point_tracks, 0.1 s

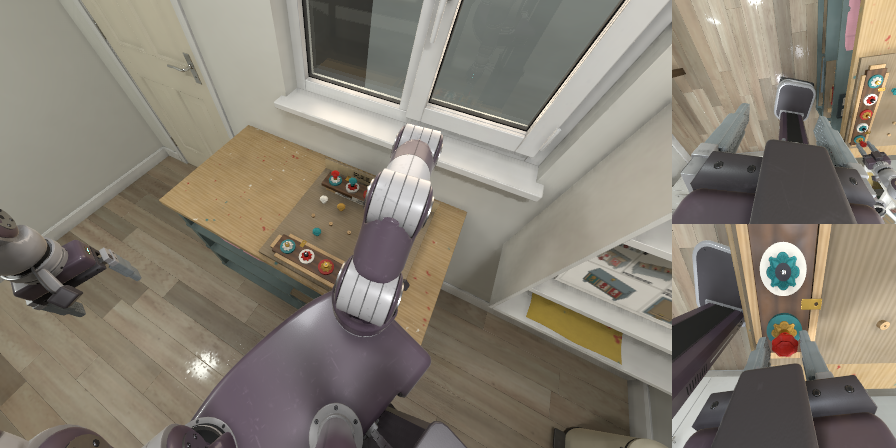R 113 203 835, 0 54 84, 34 -79 51, 44. L -452 130 496, 0 54 84, 73 -57 37, 94. Base. Head -43 57. Camera 901, 0 -54 -84
0: (373.7, 270.6, 0.734)
1: (366.4, 293.4, 0.819)
2: (371.6, 275.8, 0.851)
10: (46.2, 264.9, 0.395)
11: (134.8, 270.8, 0.517)
12: (72.7, 309.6, 0.475)
base: (0.000, 0.000, 0.000)
head: (-0.745, 1.001)

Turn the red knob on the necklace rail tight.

0: (373.7, 270.6, 0.734)
1: (370.3, 291.8, 0.821)
2: (368.0, 277.3, 0.848)
10: (46.1, 265.0, 0.395)
11: (134.7, 270.9, 0.517)
12: (72.6, 309.7, 0.475)
